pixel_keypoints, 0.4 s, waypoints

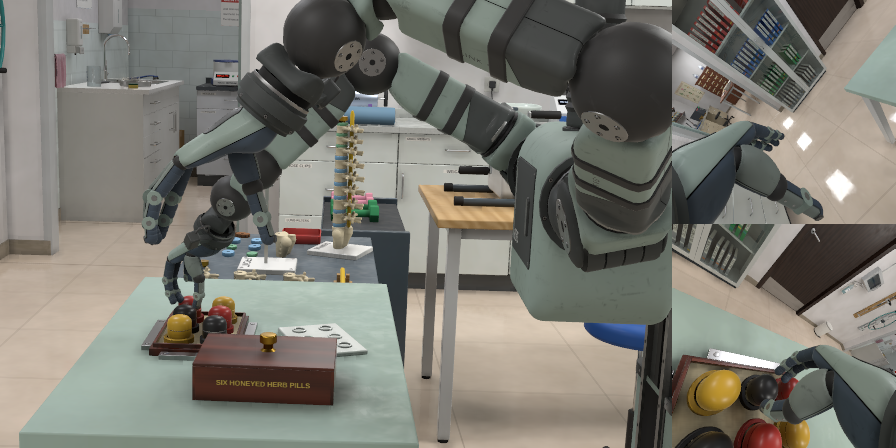R -242 121 1539, -2 98 20, -77 -14 62, 34, tips 12 16 105, 20 62 105, 5 62 106, -9 34 55. L -111 7 860, -3 98 19, 100 3 -3, 81, tips 13 10 103, 18 -89 104, 3 -89 105, -11 -90 102. Base. Camera 482, 3 -98 -19

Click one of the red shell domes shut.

R382483498388594503376589493t500511500i500488500m500487500r500500500 L378310500433513500323507500 B500500500
